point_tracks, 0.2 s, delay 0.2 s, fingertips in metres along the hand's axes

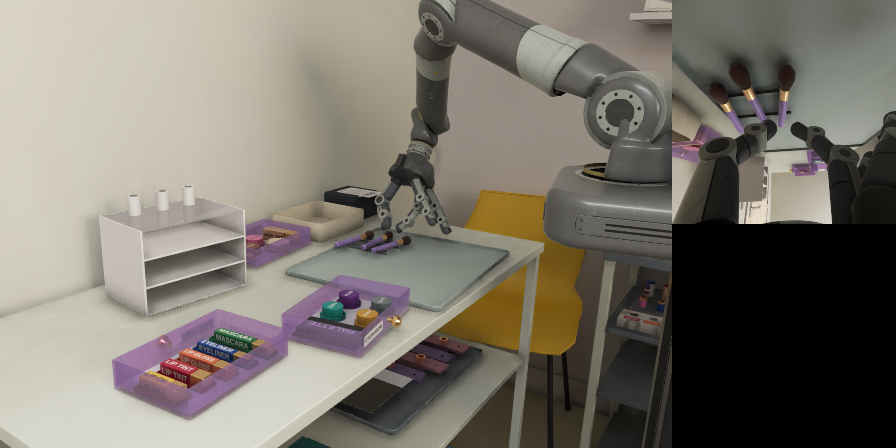R 141 -4 1489, -34 92 -18, 73 14 -67, 18, tips 0 -22 176, 30 125 157, 0 19 178, -30 122 159. Base. Camera 460, 1 -96 -26
0: (409.7, 175.8, 1.511)
1: (387.5, 220.1, 1.501)
2: (400.1, 222.2, 1.476)
3 thumb: (0.000, -0.022, 0.176)
4 index: (0.030, 0.125, 0.157)
5 middle: (0.000, 0.019, 0.178)
6 ring: (-0.030, 0.122, 0.159)
base: (0.000, 0.000, 0.000)

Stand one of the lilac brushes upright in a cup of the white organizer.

0: (409.3, 181.1, 1.514)
1: (387.2, 225.3, 1.505)
2: (399.8, 227.6, 1.479)
5 middle: (0.000, 0.020, 0.178)
6 ring: (-0.030, 0.125, 0.157)
